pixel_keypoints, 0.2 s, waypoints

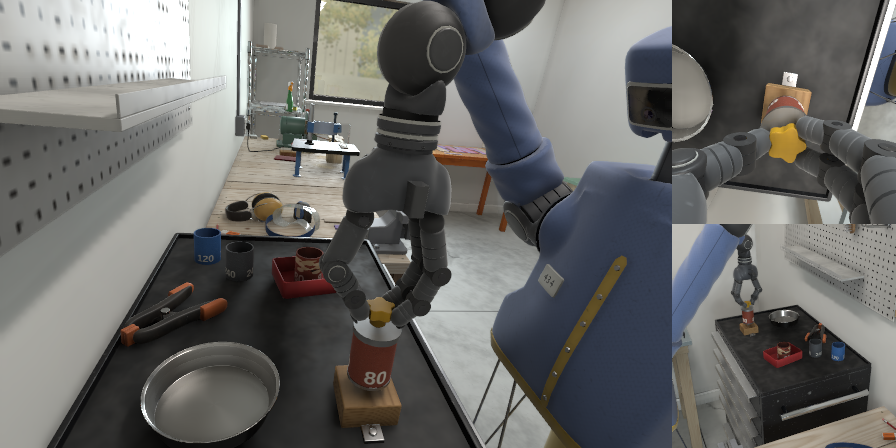R 49 90 437, -10 93 35, 96 1 26, 20, tips 0 -22 176, 15 20 177, -15 20 177. Camera 385, 10 -93 -36

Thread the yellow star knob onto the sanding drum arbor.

R559471501531617517553624485t500516494i500489496m500488495
